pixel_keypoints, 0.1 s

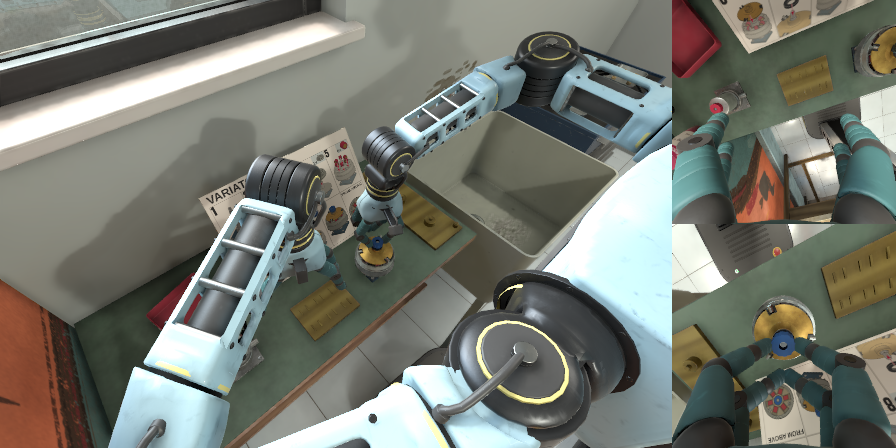R 83 22 727, -1 63 78, -96 20 -18, 18, tips 18 -17 130, 19 16 130, -19 5 127, -19 -4 126. L -60 99 546, -1 63 78, 95 -24 21, 112, tips 19 67 131, 19 -66 131, -19 -66 131, -19 66 131. Base. Camera 684, 1 -63 -78

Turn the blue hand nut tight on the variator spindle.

R544456500542512497533514502t500531482i500456466m500469474r500531473 L456525500t500500500i500500500m500500500r500500500
